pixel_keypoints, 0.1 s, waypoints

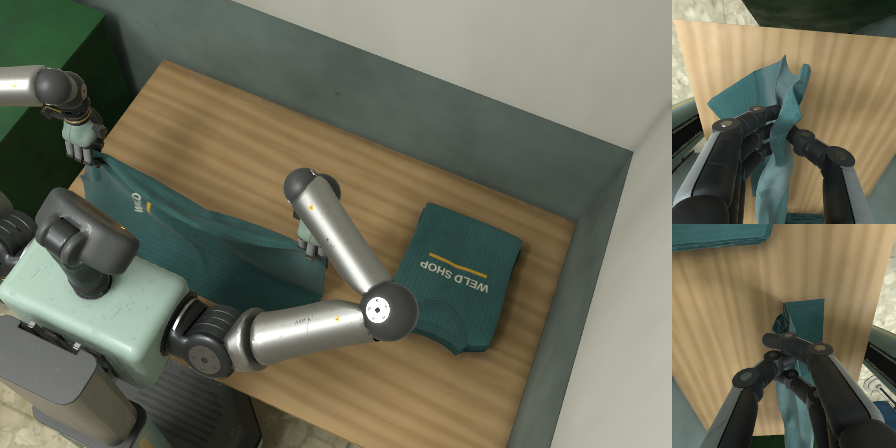R -41 50 1561, -5 47 88, -40 80 -45, 0, tips 0 7 141, 23 -13 139, 0 19 152, -23 -12 140. L -566 -166 1644, -6 47 88, 41 -80 45, 4, tips 0 8 142, 23 -10 146, 0 -13 146, -23 -10 145. Base. Camera 1671, 6 -46 -88

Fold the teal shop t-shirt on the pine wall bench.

R482494500482527500479537500t500518486i500500500m500465485r500501500 L246348500262390499258397501t500493497i500503499m500506498r500502499 B500500500
